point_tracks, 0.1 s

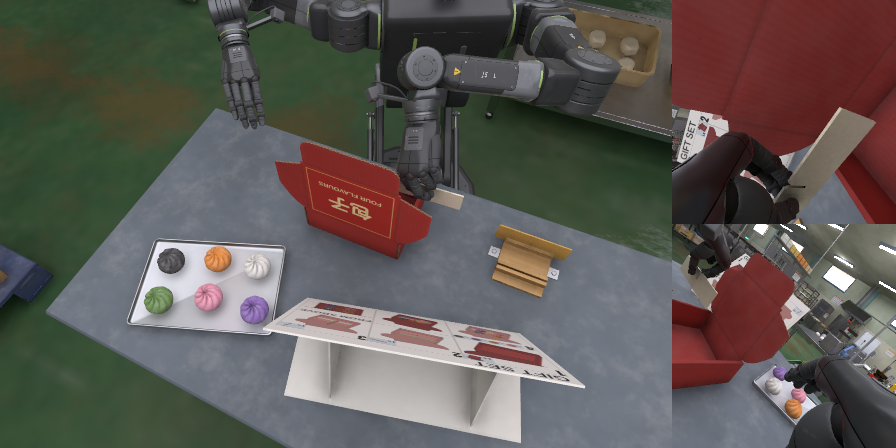R -171 -245 966, 14 82 56, 18 54 -82, 96, tips 15 -12 123, 21 106 124, 4 106 125, -13 107 122, -28 104 102. L 172 -64 848, 44 62 65, 44 -78 44, 0, tips 15 -38 124, 24 -51 125, 5 -50 125, -10 -43 56, -22 -42 51. Base. Camera 857, -5 -52 -85
0: (242.9, 54.2, 0.899)
1: (256.0, 102.5, 1.014)
2: (257.7, 119.9, 0.918)
3: (0.015, -0.012, 0.123)
4: (0.021, 0.106, 0.124)
5: (0.004, 0.106, 0.125)
6: (-0.013, 0.107, 0.122)
7: (-0.028, 0.104, 0.102)
10: (403.6, 143.6, 0.770)
11: (426.5, 185.6, 0.853)
12: (422.9, 193.4, 0.844)
13: (0.015, -0.038, 0.124)
14: (0.024, -0.051, 0.125)
15: (0.005, -0.050, 0.125)
16: (-0.010, -0.043, 0.056)
17: (-0.022, -0.042, 0.051)
base: (0.000, 0.000, 0.000)

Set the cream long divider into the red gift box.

0: (242.9, 54.2, 0.899)
1: (256.0, 102.5, 1.014)
2: (257.7, 120.0, 0.918)
10: (373.8, 142.5, 0.802)
11: (398.8, 183.3, 0.885)
12: (394.9, 190.7, 0.876)
13: (0.017, -0.053, 0.118)
14: (0.022, -0.043, 0.122)
15: (0.005, -0.043, 0.121)
16: (-0.011, -0.043, 0.056)
